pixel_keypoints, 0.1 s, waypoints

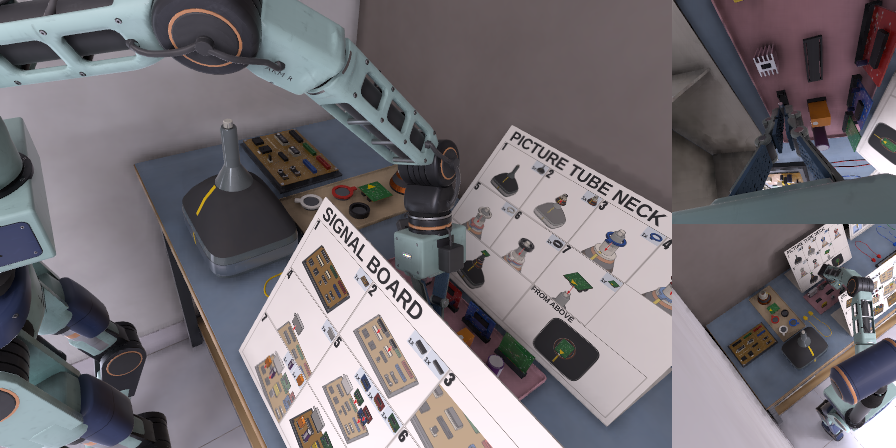R 154 181 695, 8 96 27, 82 -21 53, 5. Base. Camera 624, 6 -76 -64

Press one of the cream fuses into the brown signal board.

R581517513578624515587619512 B500500500
